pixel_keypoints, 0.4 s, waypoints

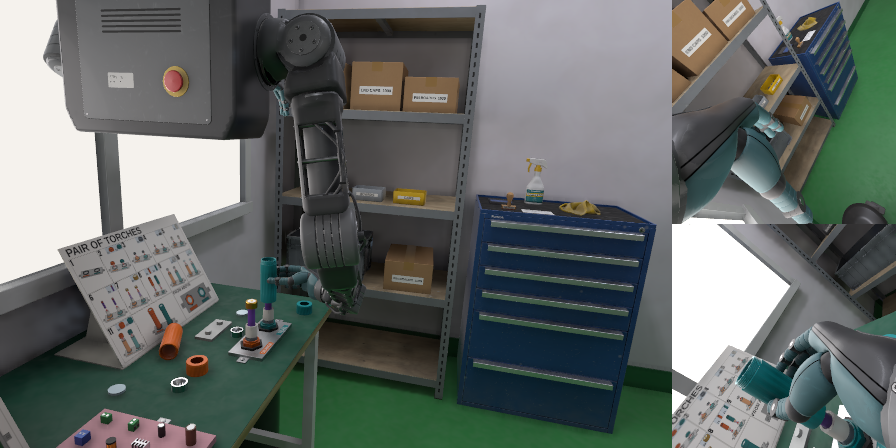R -165 140 1175, -100 1 -1, -1 -21 98, 34, tips 15 20 124, 24 69 126, 7 70 125, -10 43 56. L -216 -378 1483, -5 97 23, -77 11 -63, 96, tips 15 12 123, 21 -106 124, 4 -106 125, -13 -107 122. Base. Camera 563, 4 -97 -22

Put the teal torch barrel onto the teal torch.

R481598509436603515438595502t503528492i497485496m499488496r500499501 L436275500 B500500500
